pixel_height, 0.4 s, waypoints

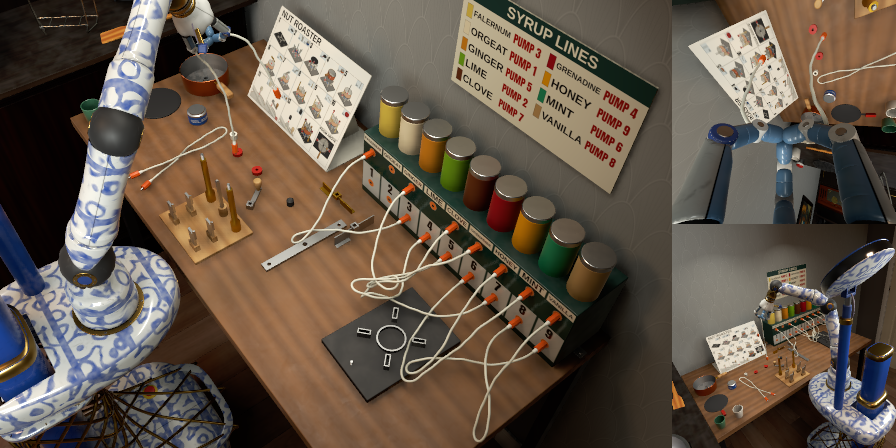R -283 878 1313, 24 85 46, -96 14 25, 2, tips 0 -9 134, 7 3 132, -10 6 134. Base. Camera 1324, 0 76 65, 100 0 0

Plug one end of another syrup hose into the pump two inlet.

R244073447497539502498t500506496i495498496m508495495 B500500500
